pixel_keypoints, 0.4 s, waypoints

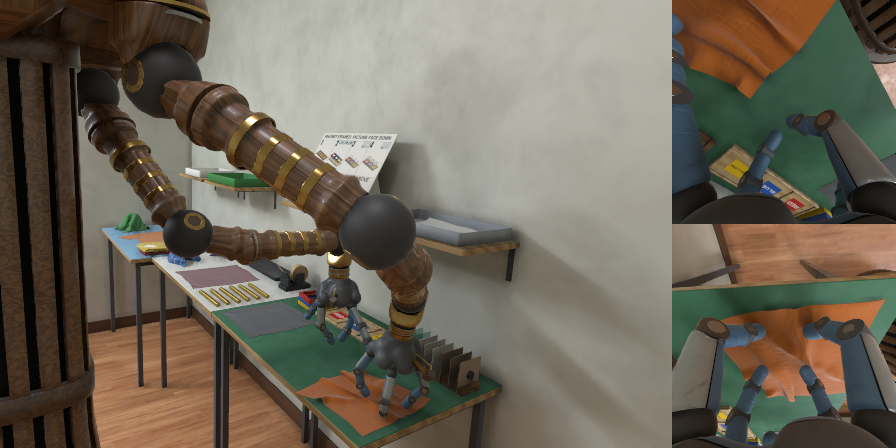R 124 421 1112, -15 93 33, -96 -22 18, 79, tips 0 -49 179, 49 0 179, 0 50 179, -50 0 179. L 2 325 1304, -3 99 17, -78 8 -62, 15, tips 0 18 179, 146 0 157, 0 -17 178, -146 0 158. Base. Camera 627, 5 -98 -17

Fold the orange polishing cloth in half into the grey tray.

R559697499567765501532749499t500505500i496500500m500495500r505500500 L501607500494670498506664502t500500500i500500500m500500500r500500501 B500500500
